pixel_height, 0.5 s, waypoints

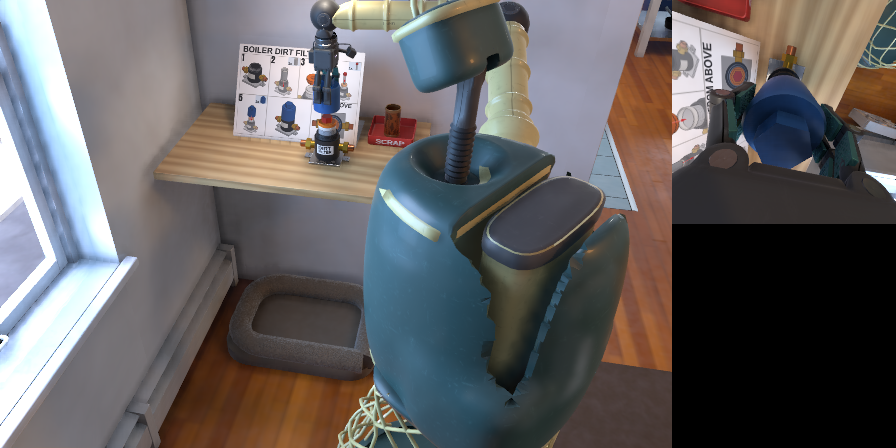R -26 765 1653, 0 100 0, -25 0 -97, 78. Base. Camera 987, 0 60 80, 100 0 0

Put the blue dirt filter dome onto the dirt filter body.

R326105183503500499491 B500500500
